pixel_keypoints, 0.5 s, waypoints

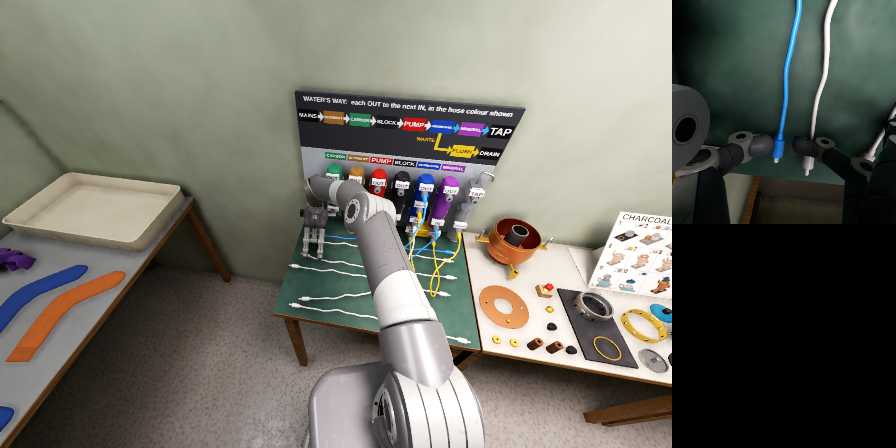R -87 50 1198, -4 66 75, -8 74 -66, 22, tips 0 -25 158, 30 125 156, 0 20 158, -30 125 156. Base. Head -8 48. Camera 1711, 0 -67 -74

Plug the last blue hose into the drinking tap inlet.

R478492499480513502477527494t500501500i500499501m500504503r500500500 B500500500
